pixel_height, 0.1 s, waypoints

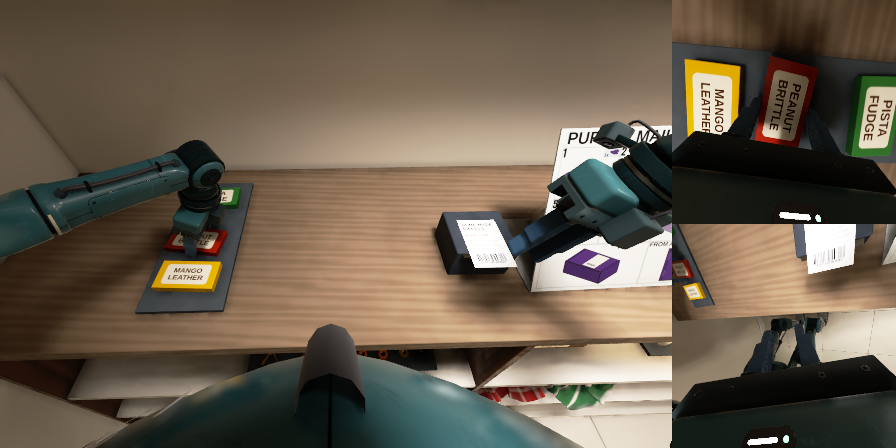R 248 308 237, -43 90 7, 90 42 6, 30. L -293 497 412, -34 94 4, 12 1 99, 61. Base. Head -1 48. Camera 525, 0 74 67, 100 0 0

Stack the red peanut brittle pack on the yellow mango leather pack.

R529247217500500499500 L193234049500499500490 B500500500 E499500
